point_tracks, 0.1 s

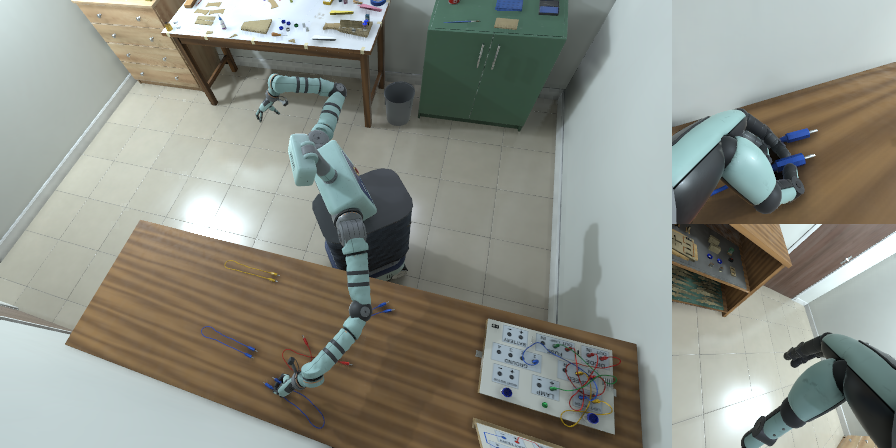R -338 -544 1752, 8 32 94, -93 37 -4, 81, tips 13 -10 103, 18 89 104, 3 90 105. L -229 618 1354, -50 5 86, 50 -80 34, 2, tips 15 -27 91, 16 -45 93, 5 -37 54. Base. Camera 1446, -13 -45 -88
0: (261.5, 100.0, 1.639)
1: (277.6, 112.1, 1.754)
2: (259.0, 119.1, 1.750)
3: (0.013, -0.010, 0.103)
4: (0.018, 0.089, 0.104)
5: (0.003, 0.090, 0.105)
10: (288.4, 392.2, 1.251)
11: (278.1, 378.2, 1.358)
12: (275.0, 383.5, 1.351)
13: (0.015, -0.027, 0.091)
14: (0.016, -0.045, 0.093)
15: (0.005, -0.037, 0.054)
base: (0.000, 0.000, 0.000)

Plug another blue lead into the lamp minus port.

0: (261.5, 100.0, 1.638)
1: (277.5, 112.1, 1.754)
2: (258.9, 119.2, 1.749)
10: (288.5, 392.4, 1.253)
11: (278.1, 378.6, 1.360)
12: (275.2, 383.4, 1.353)
13: (0.018, -0.051, 0.076)
14: (0.022, -0.022, 0.073)
15: (0.005, -0.037, 0.053)
